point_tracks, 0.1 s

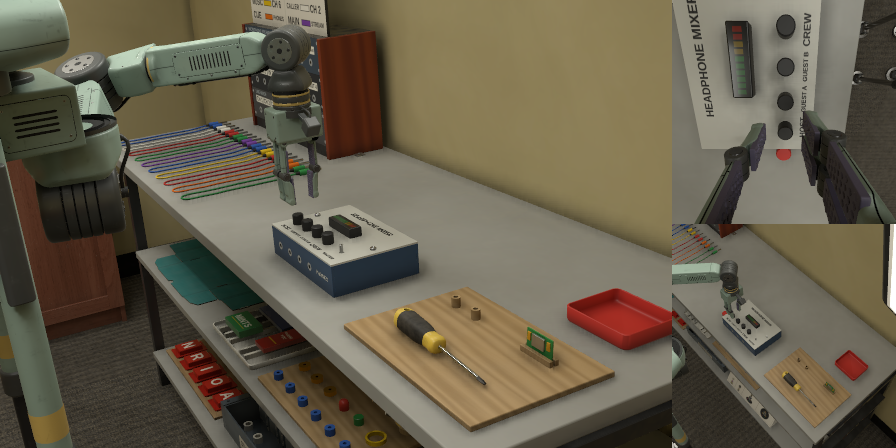R -62 -60 1491, 8 93 35, -89 22 -40, 36. Base. Camera 576, -8 -94 -34
0: (292.6, 121.1, 1.450)
1: (313.6, 185.1, 1.502)
2: (284.5, 191.8, 1.480)
base: (0.000, 0.000, 0.000)

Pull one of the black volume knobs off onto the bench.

0: (305.3, 132.2, 1.409)
1: (326.7, 197.7, 1.461)
2: (296.9, 204.7, 1.438)
